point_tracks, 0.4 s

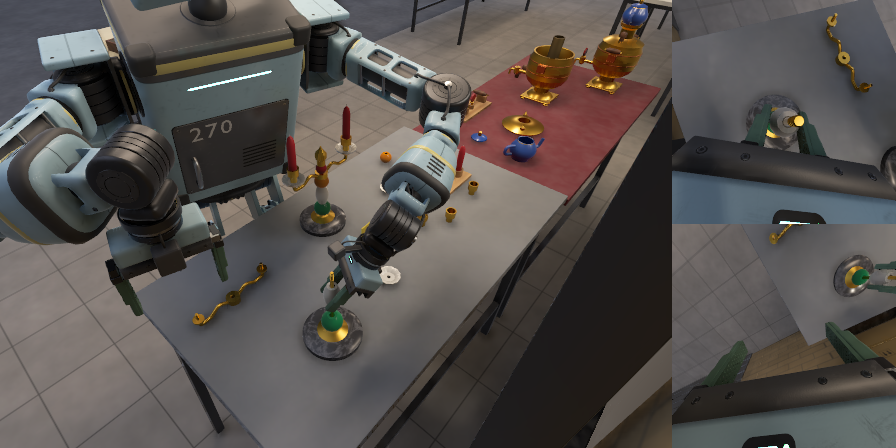R -220 90 591, -1 73 68, 86 -34 37, 110. L -12 146 834, -55 69 47, -25 -67 70, 35. Base. Camera 1565, 0 -73 -68
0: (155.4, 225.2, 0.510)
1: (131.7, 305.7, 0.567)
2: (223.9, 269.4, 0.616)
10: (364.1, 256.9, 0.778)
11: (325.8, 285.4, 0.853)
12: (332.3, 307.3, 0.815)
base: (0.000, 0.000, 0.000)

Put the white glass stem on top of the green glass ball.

0: (155.5, 225.5, 0.510)
1: (131.7, 305.9, 0.568)
2: (223.9, 269.6, 0.616)
10: (362.8, 271.1, 0.806)
11: (326.4, 299.1, 0.879)
12: (331.7, 317.3, 0.847)
